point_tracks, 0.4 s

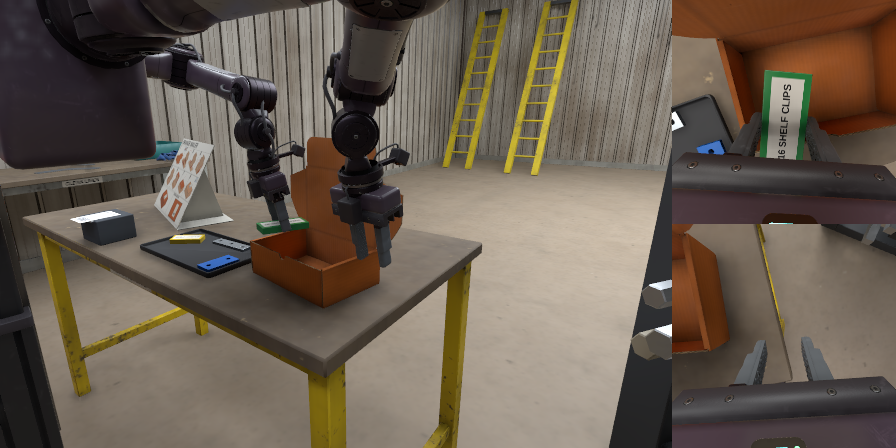R 62 51 675, 17 90 41, 68 19 -70, 40. L -125 -3 923, 21 90 37, 45 25 -86, 49. Base. Camera 1181, -2 -96 -28
0: (361.9, 186.7, 0.626)
1: (359.1, 249.6, 0.696)
2: (386.1, 258.4, 0.654)
10: (265.5, 171.7, 0.878)
11: (285.3, 225.6, 0.893)
12: (275.2, 218.2, 0.952)
base: (0.000, 0.000, 0.000)

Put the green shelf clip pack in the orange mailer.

0: (361.7, 186.5, 0.626)
1: (359.0, 249.4, 0.696)
2: (385.9, 258.2, 0.654)
10: (305.8, 177.9, 0.817)
11: (327.0, 233.5, 0.844)
12: (310.2, 227.5, 0.888)
